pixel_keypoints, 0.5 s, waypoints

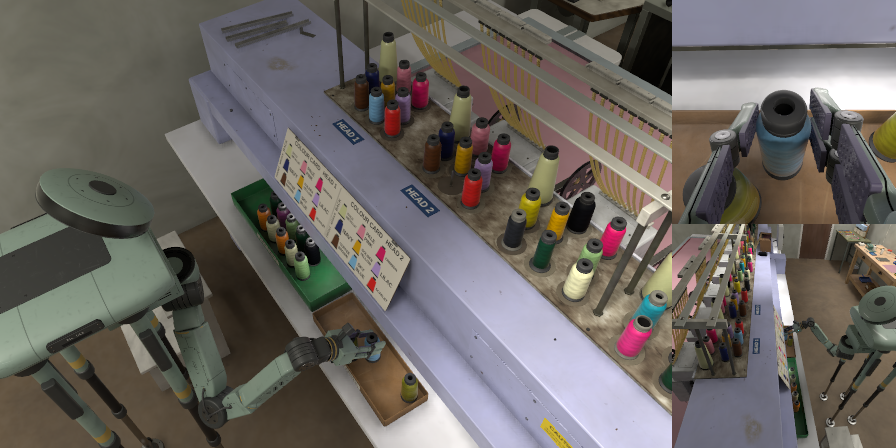R 103 331 1622, 78 -1 63, 50 63 -60, 42. Base. Camera 1561, -7 -66 -75

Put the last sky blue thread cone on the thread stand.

R492639415524622414532639421 B500500500
